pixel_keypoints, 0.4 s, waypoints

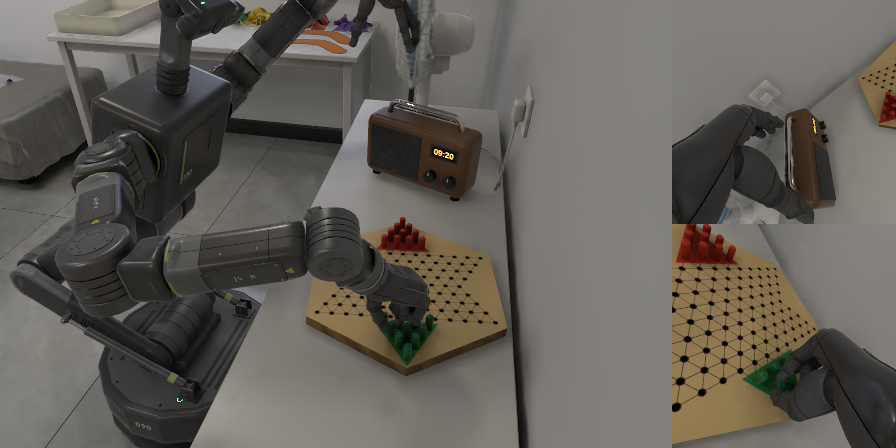R 86 151 792, 0 82 57, 91 -25 35, 2, tips 15 34 124, 16 57 125, 6 45 62, -10 43 56, -22 42 51. L 92 -359 1032, 0 82 57, -96 -17 24, 96, tips 15 12 123, 21 -106 124, 4 -106 125, -13 -107 122, -28 -104 102. Base. Camera 625, 0 -82 -57

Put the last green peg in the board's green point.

R560555500548650499562641501t500496500i500504500m500500500r500500500l501499501 L548138500 B500500500
